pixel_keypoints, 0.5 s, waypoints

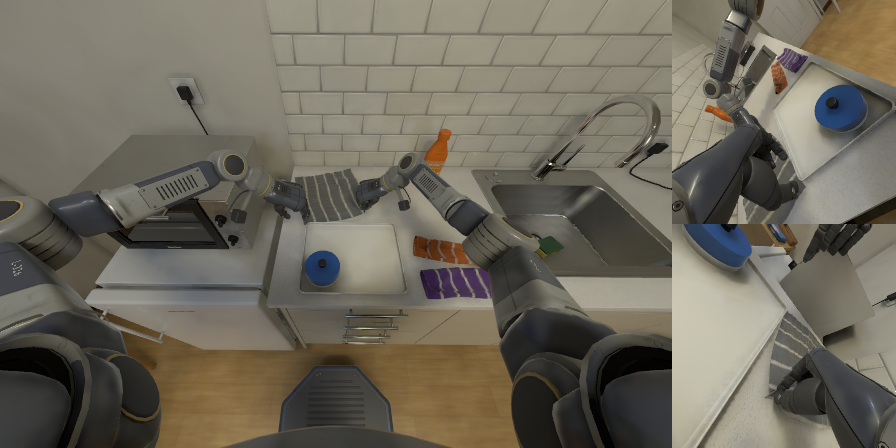R 106 -62 817, 0 41 91, -100 -1 0, 0, tips 15 41 125, 16 56 127, 7 45 63, -10 43 56, -22 42 51. L -118 -23 657, -1 41 91, -100 -1 0, 19, tips 15 -23 124, 15 -71 125, 7 -43 75, -10 -40 66, -21 -39 60. Base. Head 0 52. Camera 1540, 0 -62 -79

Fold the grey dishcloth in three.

R533446500532473500526473500t500513496i503484494m500500501r500501500l500500500 L454453514453486512469486512t500500500i500500500m500500500l500500500 B500500500
